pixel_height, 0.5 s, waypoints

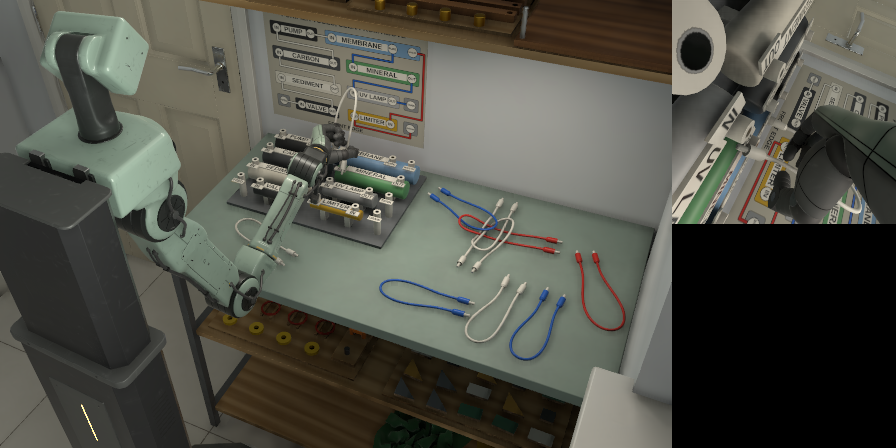R -7 1120 1643, 80 28 53, -55 0 83, 7, tips 22 37 129, 24 75 131, 8 52 90, -13 49 80. Base. Camera 1249, -3 65 76, 100 4 0

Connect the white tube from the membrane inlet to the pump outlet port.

R348152105444469520501t500500500i500499500m500500500r500500500 B500500500
